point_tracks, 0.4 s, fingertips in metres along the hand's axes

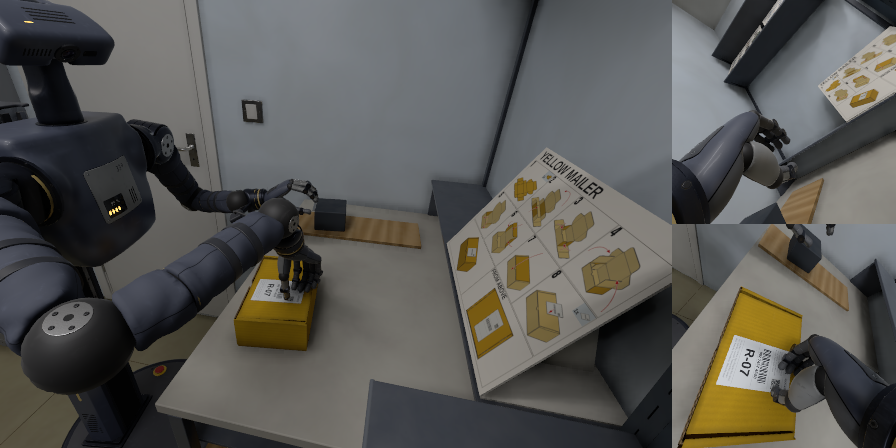R -100 147 717, -12 95 29, 37 -23 90, 28, tips 15 24 124, 20 66 125, 4 68 125, -13 70 122, -27 72 109. L -76 -57 939, 89 43 17, -46 77 43, 30, tips 15 -24 124, 21 -69 125, 4 -70 125, -13 -70 122, -28 -72 109. Base. Camera 564, 4 -88 -47
0: (295.1, 238.6, 0.681)
1: (285.5, 292.8, 0.695)
2: (296.0, 283.9, 0.738)
3 thumb: (0.015, 0.024, 0.124)
4 index: (0.020, 0.066, 0.125)
5 middle: (0.004, 0.068, 0.125)
6 ring: (-0.013, 0.070, 0.122)
7 little: (-0.027, 0.072, 0.109)
10: (272.2, 185.5, 0.918)
11: (305.9, 210.5, 0.950)
12: (313.1, 196.9, 0.928)
13 thumb: (0.015, -0.024, 0.124)
14 index: (0.021, -0.069, 0.125)
15 middle: (0.004, -0.070, 0.125)
16 ring: (-0.013, -0.070, 0.122)
17 little: (-0.028, -0.072, 0.109)
base: (0.000, 0.000, 0.000)

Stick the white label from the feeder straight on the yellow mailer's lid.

0: (272.1, 240.0, 0.685)
1: (261.7, 294.5, 0.695)
2: (274.8, 284.8, 0.743)
3 thumb: (0.015, 0.025, 0.125)
4 index: (0.021, 0.073, 0.127)
5 middle: (0.004, 0.072, 0.127)
10: (272.2, 185.5, 0.918)
11: (305.9, 210.5, 0.949)
12: (313.1, 196.9, 0.928)
13 thumb: (0.015, -0.025, 0.124)
15 middle: (0.004, -0.069, 0.125)
base: (0.000, 0.000, 0.001)
